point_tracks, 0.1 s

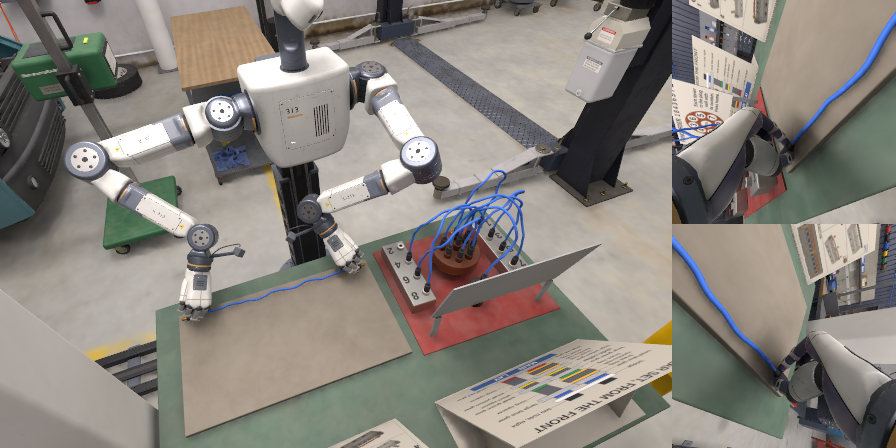R -386 249 987, -43 73 52, 33 67 -67, 3, tips 14 33 124, 16 57 126, 6 44 67, -10 40 60, -21 40 54. L 53 125 1079, 51 46 73, -33 -67 66, 1, tips 15 -36 124, 16 -60 126, 6 -44 68, -10 -40 60, -21 -40 54. Base. Camera 902, -4 -68 -73
0: (204.9, 285.7, 0.924)
1: (193.9, 310.4, 0.995)
2: (194.4, 317.3, 0.980)
3: (0.014, 0.033, 0.124)
4: (0.016, 0.057, 0.126)
5: (0.006, 0.044, 0.067)
6: (-0.010, 0.040, 0.060)
7: (-0.021, 0.040, 0.054)
10: (332.1, 248.4, 0.991)
11: (351.5, 262.1, 1.086)
12: (354.1, 267.5, 1.072)
13: (0.015, -0.036, 0.124)
14: (0.016, -0.060, 0.126)
15: (0.006, -0.044, 0.068)
16: (-0.010, -0.040, 0.060)
17: (-0.021, -0.040, 0.054)
base: (0.000, 0.000, 0.000)

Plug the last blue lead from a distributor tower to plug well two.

0: (203.2, 282.8, 0.916)
1: (192.3, 308.1, 0.986)
2: (192.8, 314.2, 0.973)
3: (0.018, 0.056, 0.115)
4: (0.021, 0.029, 0.113)
5: (0.006, 0.044, 0.066)
6: (-0.010, 0.040, 0.058)
7: (-0.021, 0.041, 0.053)
10: (331.9, 245.2, 0.983)
11: (351.3, 259.3, 1.078)
12: (353.8, 264.5, 1.064)
13: (0.018, -0.059, 0.114)
14: (0.020, -0.033, 0.114)
15: (0.006, -0.044, 0.065)
16: (-0.010, -0.041, 0.058)
17: (-0.021, -0.040, 0.053)
